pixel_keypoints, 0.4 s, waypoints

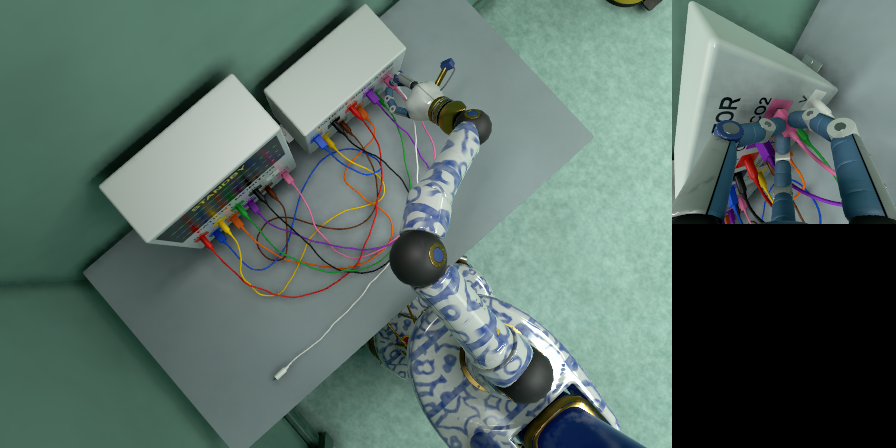R 135 -323 1180, -55 -52 65, 39 53 75, 8, tips 0 -6 142, 14 6 144, -14 6 145. Base. Camera 1274, 0 -8 -100

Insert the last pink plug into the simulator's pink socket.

R589316500553284504555294498t500500500i478493488m522493488 B500500500
